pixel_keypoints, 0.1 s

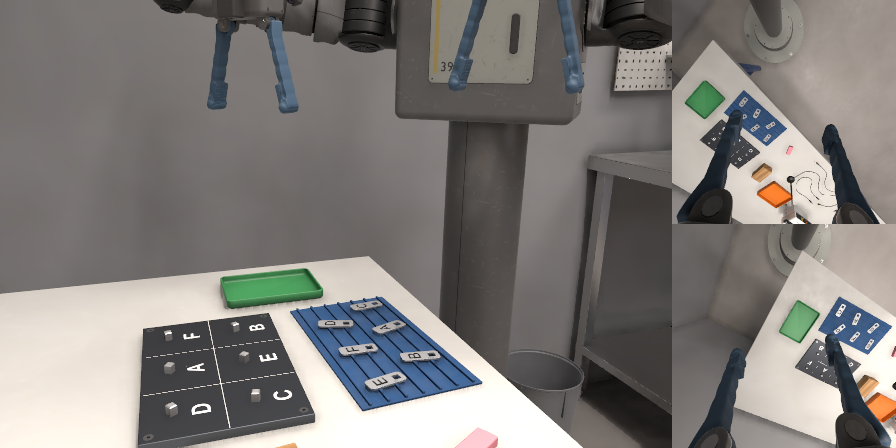R -125 -177 835, 0 96 27, 83 15 -53, 124. L 212 -169 682, 0 96 27, 83 15 -53, 124. Camera 1128, 0 -96 -27

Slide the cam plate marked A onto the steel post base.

R421201492395327480450333495 L691134494
